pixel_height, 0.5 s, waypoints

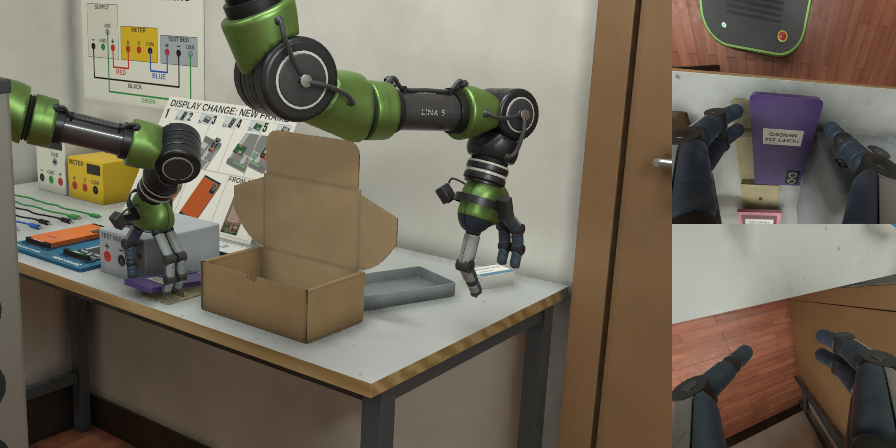R 241 380 1296, 22 94 26, 66 -34 67, 68, tips 0 -43 145, 12 42 146, -12 42 146. L -301 463 1491, -1 100 1, -77 -1 64, 87, tips 0 53 146, 12 -52 147, -12 -51 147. Base. Camera 494, 1 24 97, 100 -3 0

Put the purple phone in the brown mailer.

R491270114500500500501t500500500 L151279026500500500492t500497500i500503500m500504500 B500500500
